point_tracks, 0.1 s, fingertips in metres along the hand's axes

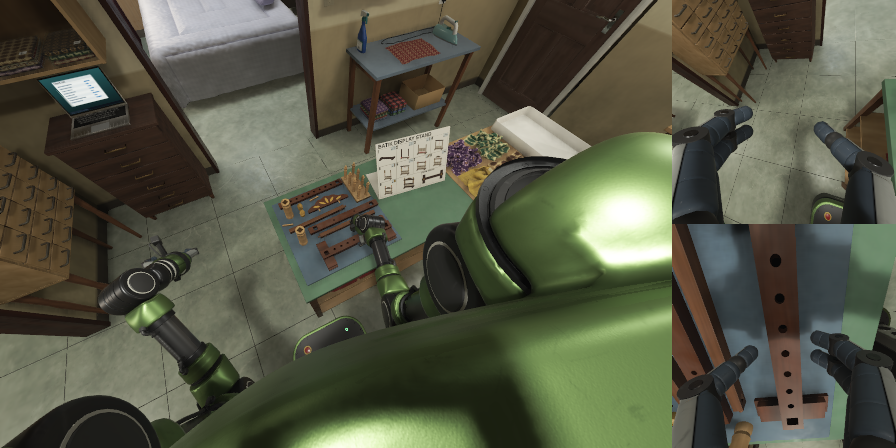R 103 57 1065, 0 49 87, 45 78 -43, 58, tips 0 -38 145, 12 37 146, -12 37 146. L -498 101 681, -58 -6 81, 78 -34 53, 67, tips 0 42 146, 12 -42 147, -12 -42 147. Base. Head -26 61. Camera 1033, 0 -48 -88
0: (359.0, 222.6, 0.960)
1: (352.6, 228.5, 1.082)
2: (360.7, 241.6, 1.048)
3 thumb: (0.000, -0.038, 0.145)
4 index: (0.012, 0.037, 0.146)
5 middle: (-0.012, 0.037, 0.146)
10: (170.4, 264.6, 0.583)
11: (187.4, 250.3, 0.704)
12: (153.8, 262.4, 0.658)
13 thumb: (0.000, 0.042, 0.146)
14 index: (0.012, -0.042, 0.147)
15 middle: (-0.012, -0.042, 0.147)
base: (0.000, 0.000, 0.000)
head: (-0.449, 1.067)

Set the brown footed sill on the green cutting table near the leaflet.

0: (358.5, 225.4, 0.980)
1: (352.7, 231.6, 1.100)
2: (359.7, 243.0, 1.071)
3 thumb: (0.000, -0.033, 0.145)
4 index: (0.012, 0.032, 0.146)
5 middle: (-0.012, 0.032, 0.146)
10: (170.5, 264.5, 0.584)
11: (187.4, 250.2, 0.704)
12: (153.8, 262.3, 0.658)
13 thumb: (0.000, 0.043, 0.146)
head: (-0.447, 1.067)
